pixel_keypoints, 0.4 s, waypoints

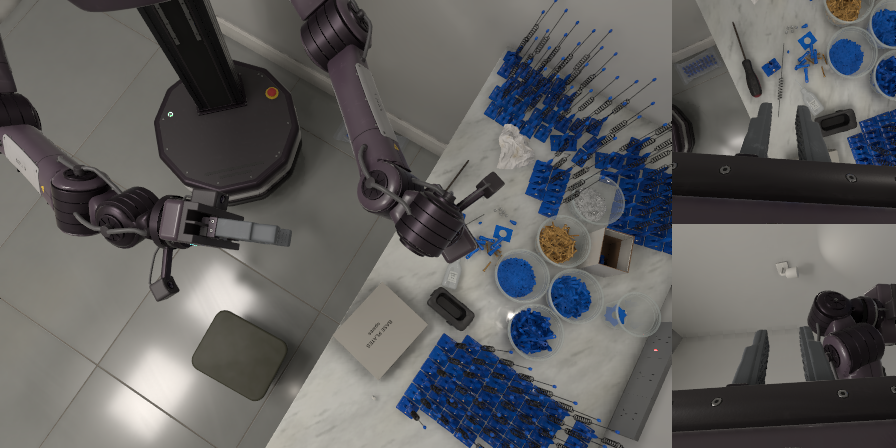R -73 14 544, 95 11 -29, 27 13 95, 28. L 197 -2 765, 39 -1 92, 49 85 -19, 22. Camera 1786, 1 -22 -97

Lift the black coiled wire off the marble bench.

R373521659 L589518641
